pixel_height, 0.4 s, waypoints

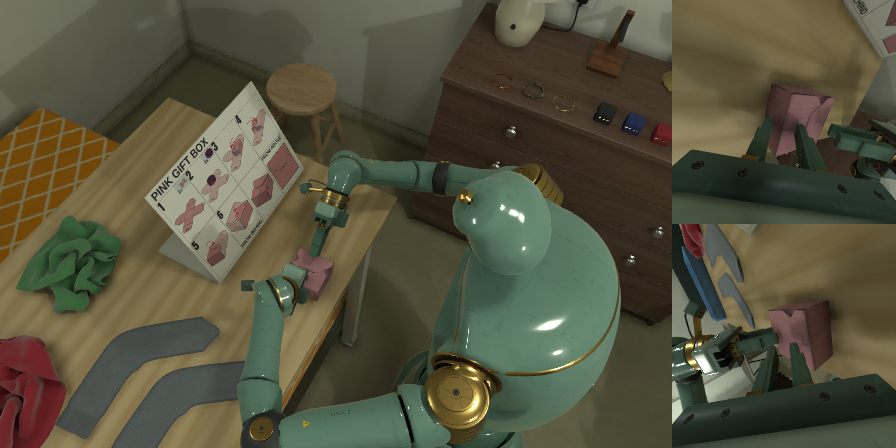R -8 1138 667, -32 62 -71, 26 78 56, 17. L -42 1173 592, 24 81 54, 33 -59 74, 32. Base. Camera 1226, 3 84 55, 100 -4 0

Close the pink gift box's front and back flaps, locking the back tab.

R324222142500500500547 L289291109500500500528 B500500500
